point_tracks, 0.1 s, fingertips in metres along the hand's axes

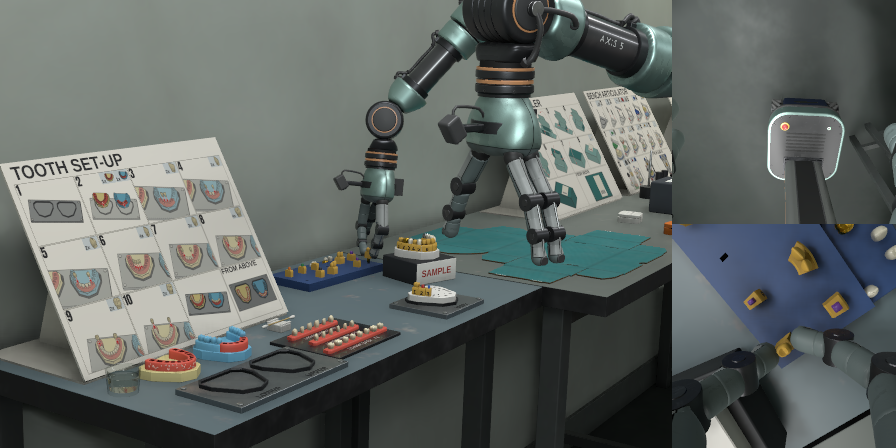R 66 46 2038, -10 99 5, -28 -7 96, 52, tips 0 -12 144, 12 12 144, -12 102 129. L 169 13 1173, -2 98 19, -56 -17 81, 126, tips 0 75 145, 12 -74 147, -12 -74 147. Base. Camera 1293, 2 -98 -19
0: (377.7, 182.5, 2.032)
1: (377.5, 250.1, 2.004)
2: (365.3, 246.3, 2.073)
3 thumb: (0.000, -0.012, 0.144)
4 index: (0.012, 0.012, 0.144)
5 middle: (-0.012, 0.102, 0.129)
10: (501.8, 120.8, 1.150)
11: (451.2, 223.5, 1.232)
12: (546.3, 248.3, 1.113)
13 thumb: (0.000, 0.075, 0.145)
14 index: (0.012, -0.074, 0.147)
15 middle: (-0.012, -0.074, 0.147)
base: (0.000, 0.000, 0.000)

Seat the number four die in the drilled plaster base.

0: (378.7, 169.1, 2.025)
1: (379.3, 236.6, 1.998)
2: (366.2, 233.7, 2.063)
3 thumb: (0.000, -0.010, 0.143)
4 index: (0.012, 0.010, 0.144)
10: (501.9, 120.8, 1.150)
11: (451.1, 223.5, 1.232)
12: (546.3, 248.4, 1.113)
